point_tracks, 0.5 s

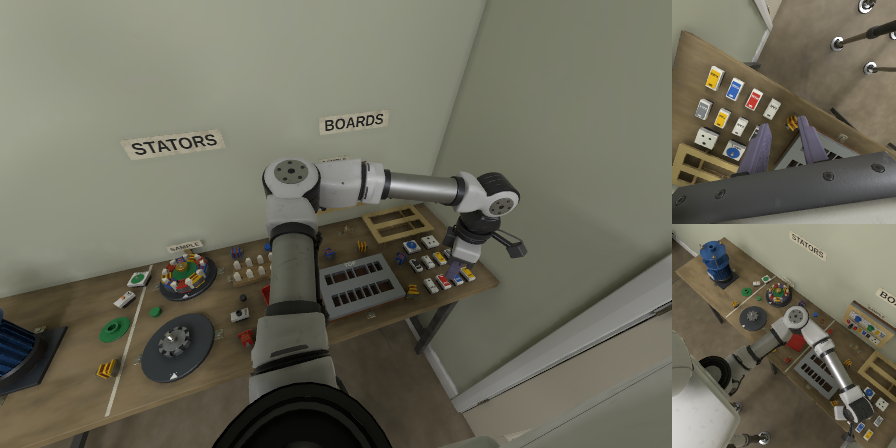R 288 109 586, 0 73 68, -47 61 -64, 34. Base. Camera 640, 0 -73 -68
0: (469.6, 233.2, 0.504)
1: (452.3, 259.3, 0.603)
2: (449.0, 275.1, 0.569)
base: (0.000, 0.000, 0.000)

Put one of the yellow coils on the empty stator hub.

0: (426.1, 249.2, 0.581)
1: (413.1, 269.2, 0.683)
2: (416.1, 285.5, 0.643)
